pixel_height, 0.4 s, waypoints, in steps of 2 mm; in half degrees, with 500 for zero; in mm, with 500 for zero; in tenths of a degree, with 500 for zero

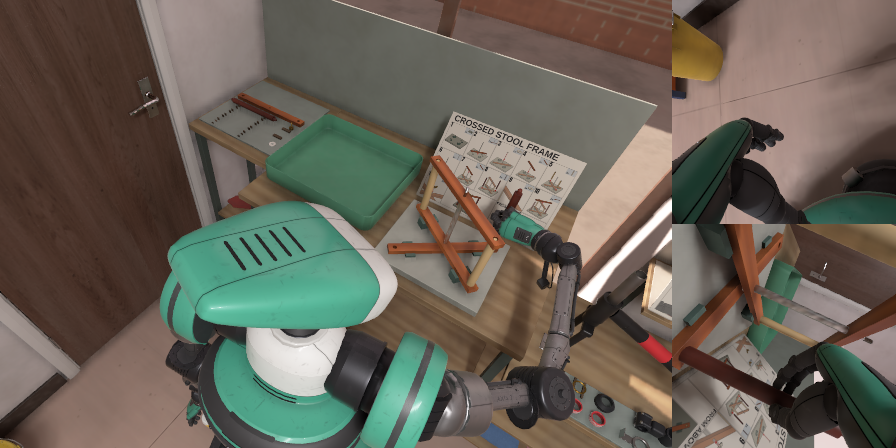R 529 804 757, 21 31 93, -98 3 21, 15, tips 15 32 124, 24 62 125, 6 62 125, -10 43 56, -22 42 51. L -346 1508 428, 44 88 -17, 89 -45 -1, 96, tips 15 12 123, 21 -106 124, 4 -106 125, -13 -107 122, -28 -104 102. Base. Camera 1829, 4 75 66, 100 -6 0

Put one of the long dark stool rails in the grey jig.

R506215513498499499485t501522492i498490497m499487494r500500500l500500500 L211412161 B500500500
